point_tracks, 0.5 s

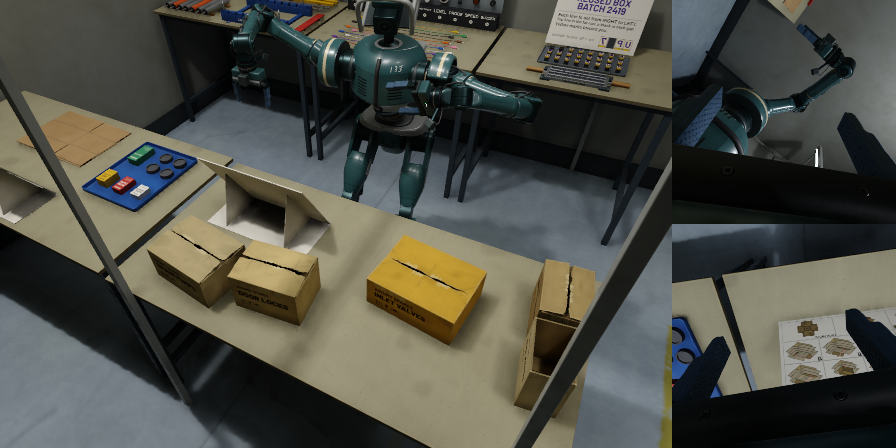R -300 -449 1691, 4 72 69, 91 25 -32, 110. L 191 -394 1466, -84 -13 53, -43 -44 -79, 110. Base. Camera 1170, -4 -72 -69
0: (246.8, 67.9, 1.608)
1: (237.3, 96.5, 1.711)
2: (268.0, 102.5, 1.670)
10: (431.8, 97.4, 1.402)
11: (388.6, 84.0, 1.415)
12: (402.4, 110.8, 1.518)
base: (0.000, 0.000, 0.000)

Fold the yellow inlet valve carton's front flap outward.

0: (246.8, 68.0, 1.608)
1: (237.4, 96.5, 1.712)
2: (268.0, 102.5, 1.670)
10: (419.2, 105.9, 1.420)
11: (378.8, 112.6, 1.491)
12: (407.5, 138.8, 1.528)
